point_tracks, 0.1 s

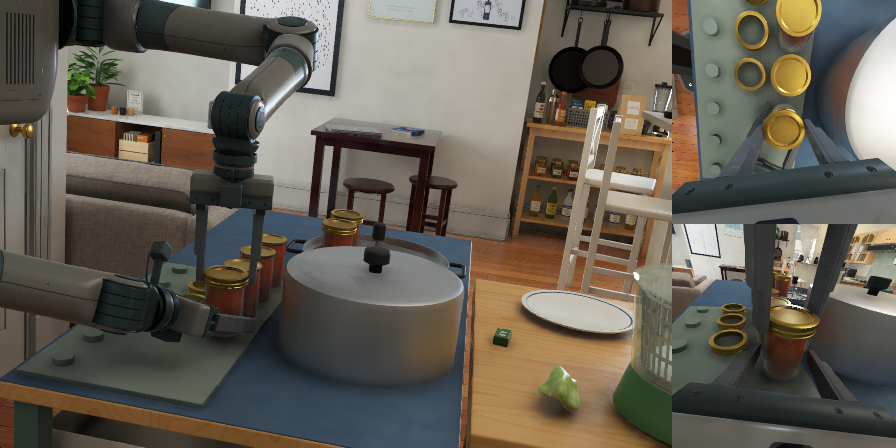R -182 155 1290, 44 17 88, 85 22 -47, 86. L -179 82 1264, -10 96 25, 99 8 10, 73. Base. Camera 535, 10 -96 -25
0: (180.9, 310.6, 1.184)
1: (201.0, 307.5, 1.315)
2: (250.8, 325.0, 1.265)
10: (230.6, 201.7, 1.234)
11: (253.8, 275.1, 1.269)
12: (196.7, 270.8, 1.260)
base: (0.000, 0.000, 0.000)

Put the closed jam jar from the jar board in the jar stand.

0: (180.6, 310.5, 1.184)
1: (200.7, 307.4, 1.315)
2: (250.6, 324.9, 1.265)
10: (234.2, 168.4, 1.221)
11: (254.5, 242.2, 1.261)
12: (202.9, 240.0, 1.243)
